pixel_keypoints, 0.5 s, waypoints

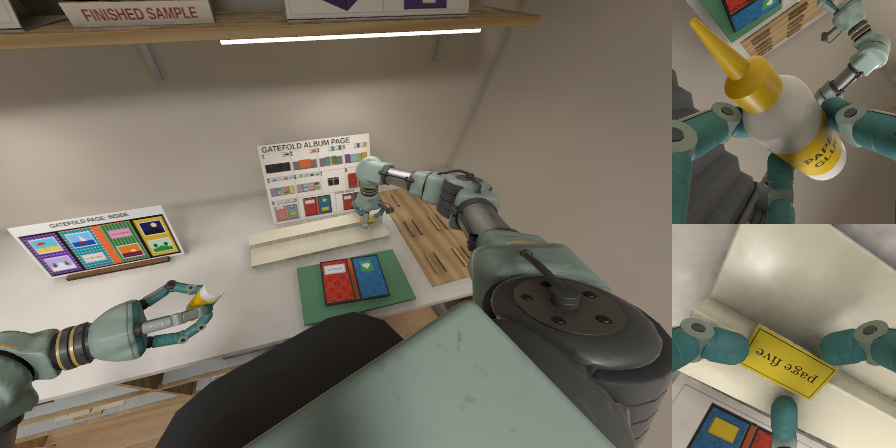R 123 -18 870, 8 62 78, -96 26 -11, 47, tips 0 -32 133, 27 16 132, -27 16 132. L -254 159 431, 80 -14 58, -48 -73 48, 35, tips 0 34 146, 18 -11 144, -17 -13 144. Base. Head -29 49. Camera 686, 0 -66 -75

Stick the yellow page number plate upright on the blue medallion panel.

R531459501536489500524494502t500512500i496498500m507496501 L284660499366608491370635508t500471487i496516494m506521492 B500500500
